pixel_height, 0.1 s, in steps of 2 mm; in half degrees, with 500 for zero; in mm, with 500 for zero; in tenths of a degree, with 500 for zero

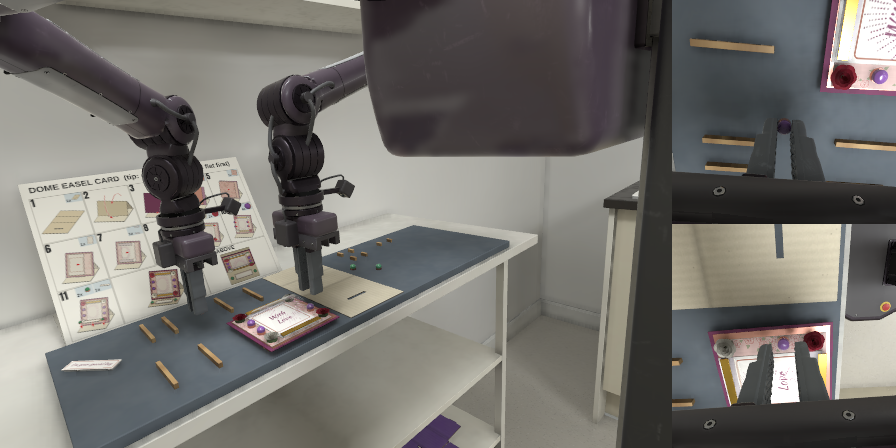R -63 249 614, 0 100 1, 68 1 -73, 18. L -246 261 597, 0 100 0, 65 0 -76, 11. Base. Camera 1221, -2 24 97, 100 8 0

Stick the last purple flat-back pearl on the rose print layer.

R324272491500500500500 L222289489500499501498 B500500500
